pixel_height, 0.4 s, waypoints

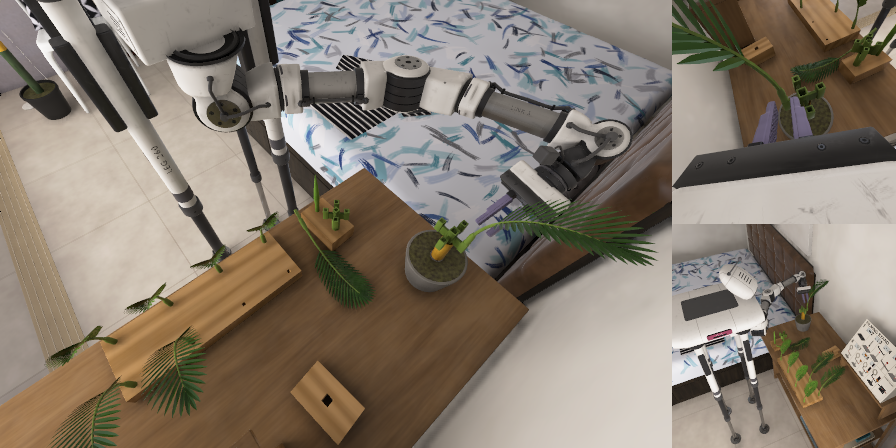R 300 501 308, -71 59 -38, -47 0 88, 19. Base. Camera 754, 1 85 52, 100 -2 0

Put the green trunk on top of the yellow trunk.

R486224254500500500500 B498502507
